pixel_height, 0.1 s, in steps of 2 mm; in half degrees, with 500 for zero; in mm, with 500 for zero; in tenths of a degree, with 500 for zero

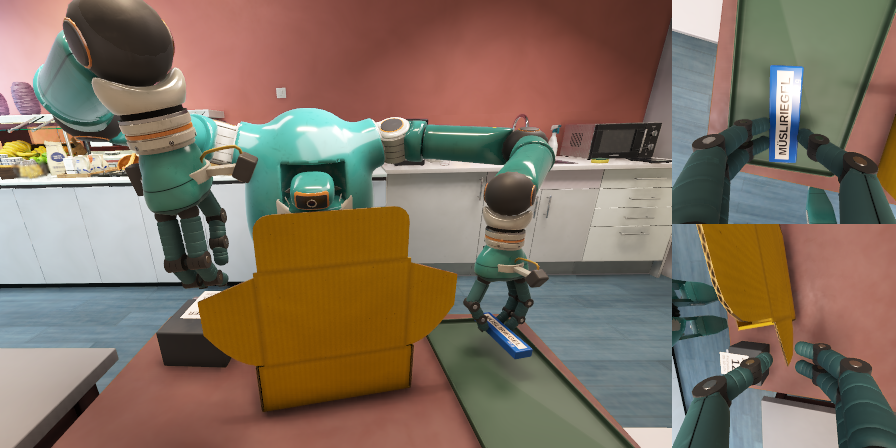R -151 156 332, 10 97 21, 4 20 -98, 24, tips 0 -21 145, 12 20 147, -12 20 147. L 281 345 466, 0 100 -6, -98 -1 -19, 28, tips 0 22 145, 12 -22 146, -12 -22 146. Base. Camera 1212, -1 31 95, 100 3 0

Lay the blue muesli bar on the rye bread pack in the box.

R214264528500500500499t500501500i500500500m500500500 L466309444501501500485t500491498i500507498m500506498 B500500500
